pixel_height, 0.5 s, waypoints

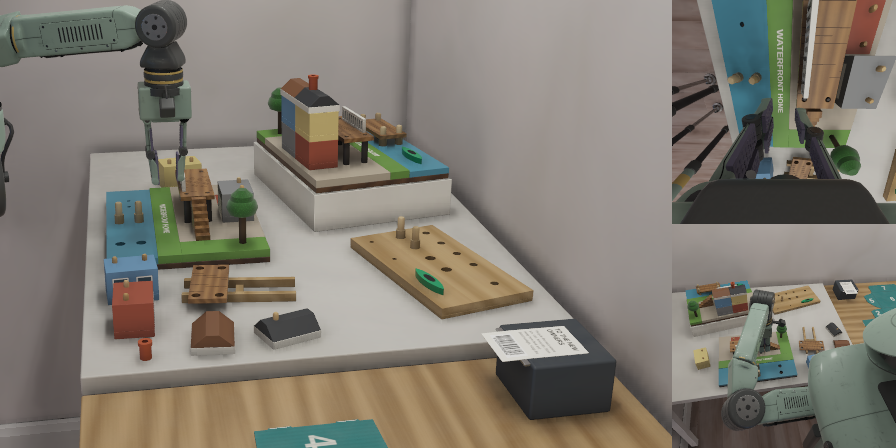R -276 522 1617, -1 100 0, 98 0 21, 28. Base. Camera 645, 1 36 93, 100 -2 0

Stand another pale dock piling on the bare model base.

R278155162500502499500 B500500500
